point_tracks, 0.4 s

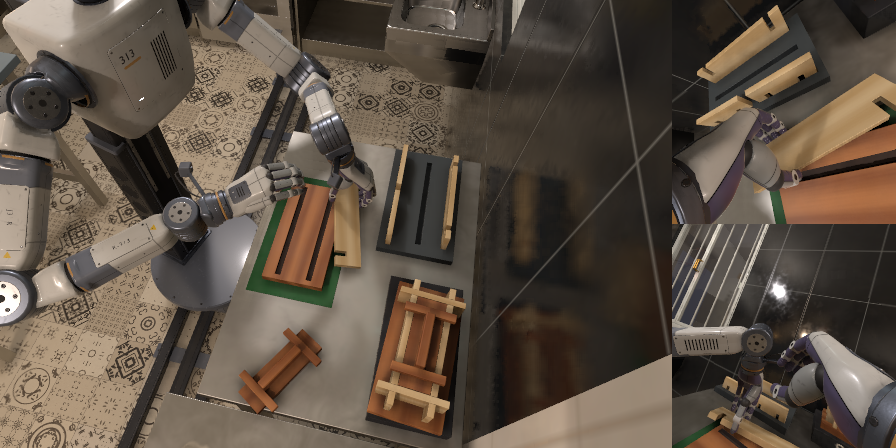R -95 -93 930, 70 -13 70, 59 -44 -68, 27, tips 15 26 125, 21 68 125, 4 68 125, -12 69 122, -27 70 109. L 29 -60 1114, -30 51 81, -95 -16 -26, 56, tips 16 -10 124, 21 -82 125, 4 -82 125, -13 -82 121, -27 -77 109. Base. Camera 945, 1 -53 -85
0: (239.7, 181.9, 0.846)
1: (283.3, 183.6, 0.946)
2: (295.1, 172.0, 0.914)
3: (0.015, 0.026, 0.125)
4: (0.021, 0.068, 0.125)
5: (0.004, 0.068, 0.125)
6: (-0.012, 0.069, 0.122)
7: (-0.027, 0.070, 0.109)
10: (363.7, 169.7, 1.017)
11: (331.8, 196.2, 1.104)
12: (361.0, 201.5, 1.124)
13: (0.016, -0.010, 0.124)
14: (0.021, -0.082, 0.125)
15: (0.004, -0.082, 0.125)
16: (-0.013, -0.082, 0.121)
17: (-0.027, -0.077, 0.109)
base: (0.000, 0.000, 0.000)

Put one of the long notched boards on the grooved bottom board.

0: (239.6, 181.8, 0.846)
1: (283.2, 183.5, 0.946)
2: (295.1, 171.8, 0.914)
3: (0.015, 0.025, 0.124)
6: (-0.012, 0.070, 0.122)
10: (364.3, 164.5, 1.002)
11: (334.9, 192.3, 1.091)
12: (358.7, 196.7, 1.106)
13: (0.016, -0.031, 0.121)
14: (0.021, -0.070, 0.124)
15: (0.004, -0.074, 0.124)
16: (-0.013, -0.078, 0.121)
17: (-0.027, -0.078, 0.109)
